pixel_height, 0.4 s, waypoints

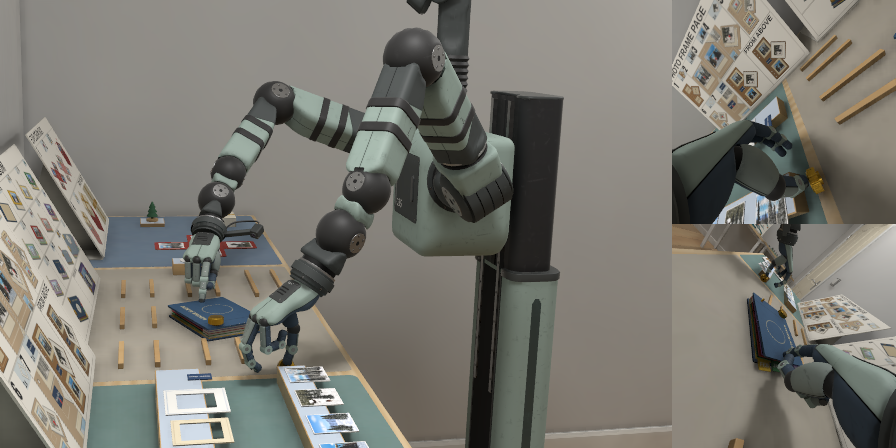R -221 452 1582, -3 98 -21, -13 -21 -97, 0, tips 28 66 79, 24 92 102, 5 34 54, -8 31 49. L -76 438 1222, -1 100 1, 87 0 50, 37, tips 13 -15 105, 20 -64 106, 6 -64 105, -9 -34 55. Base. Camera 469, 1 19 98, 100 -3 0

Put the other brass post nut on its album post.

R203300008503501500500t499501500i499490503m500500501r500500500 L276350038499501501501t500500500i501500500m500500500r500500499 B500500500
